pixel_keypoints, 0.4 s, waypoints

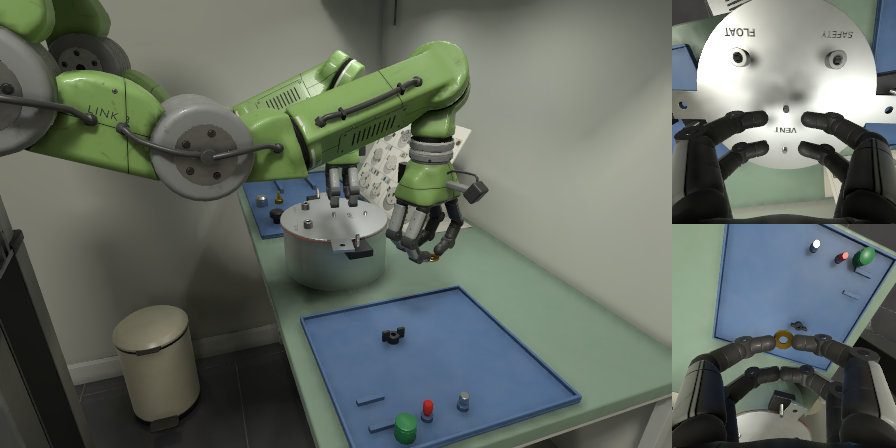R 132 47 630, 1 91 41, -78 26 -57, 14, tips 18 -15 131, 18 15 131, -18 2 128, -18 -12 129. L 11 -42 868, 1 92 40, -12 -40 91, 32, tips 19 24 131, 18 -24 131, -18 -24 131, -18 24 131. Base. Camera 465, -1 -91 -41

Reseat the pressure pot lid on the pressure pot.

R591432500589541494580547506t500505497i500492496m500498499r500502499 L505410516504484513507497520i500500500m500500501r500500501 B500500500
